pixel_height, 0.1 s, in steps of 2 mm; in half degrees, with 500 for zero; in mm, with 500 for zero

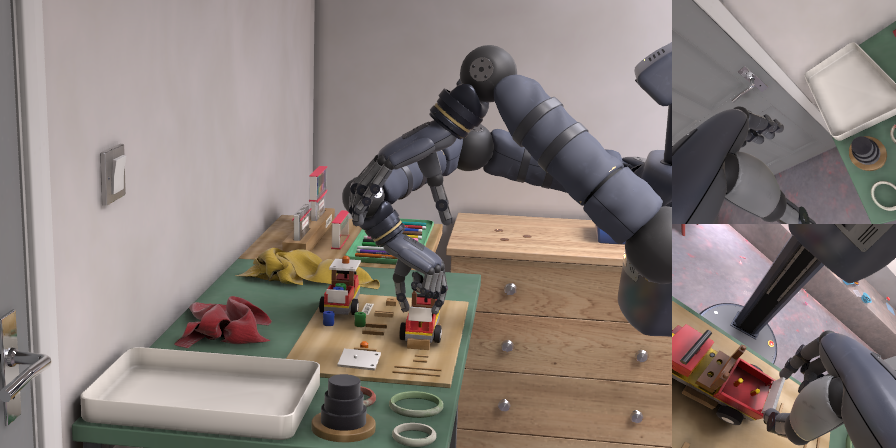R 160 613 1890, 0 100 0, 98 0 -18, 23, tips 15 21 124, 15 73 126, 7 44 66, -10 42 58, -22 41 53. L 96 350 1472, 0 100 0, 100 0 -6, 96, tips 15 12 123, 21 -106 124, 4 -106 125, -13 -107 122, -28 -104 102. Camera 1550, 0 24 97, 100 -2 0

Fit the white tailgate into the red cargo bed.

R419306467500500500485t500507499i501494499m500500500r500500500l500500500 L402214600
